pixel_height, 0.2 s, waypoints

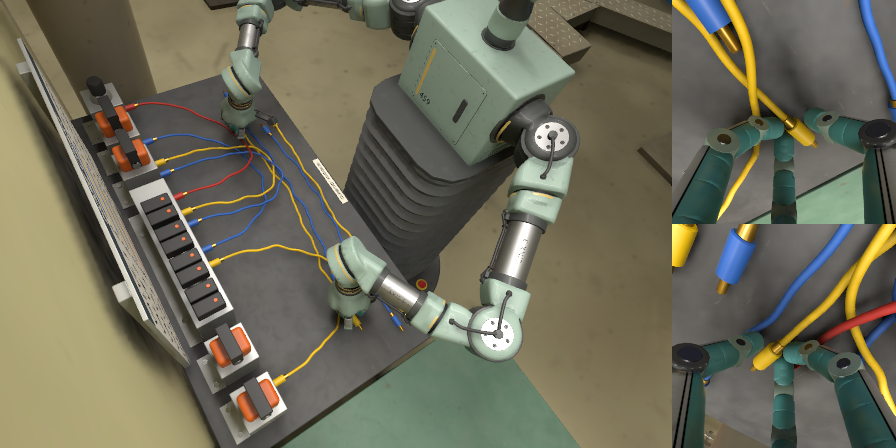R -139 946 794, -11 97 21, -70 7 -71, 14, tips 0 -28 146, 7 4 146, -8 4 147. L 173 945 269, 16 97 -17, 90 -7 44, 14, tips 0 28 146, 8 -4 147, -7 -4 147. Base. Camera 962, 13 87 47, 99 -15 0

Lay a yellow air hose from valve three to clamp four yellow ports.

R237128016500500500499t500500500i500500500m500500500 L348315016500500500498t500497502i500500500m500500500
